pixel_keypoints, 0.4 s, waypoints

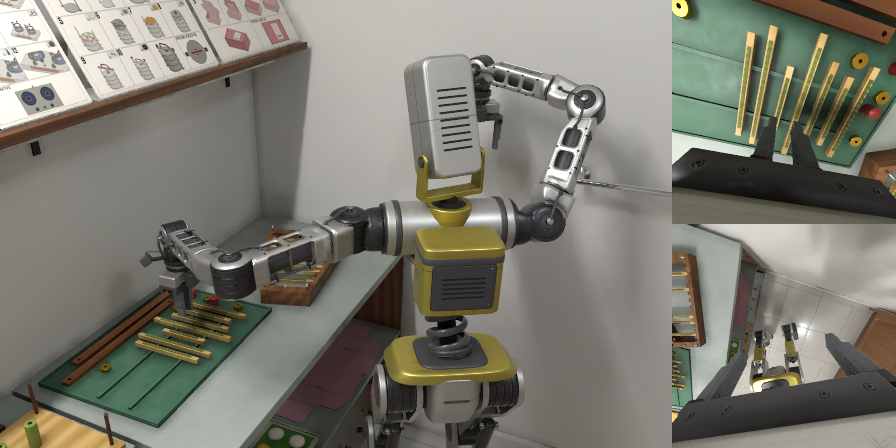R 375 -216 1701, 1 91 42, 100 -4 6, 110. L -382 214 1574, 1 90 43, 38 -40 84, 21. Base. Camera 960, -1 -91 -42

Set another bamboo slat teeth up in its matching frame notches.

R639317500 L324599470335655471325668471
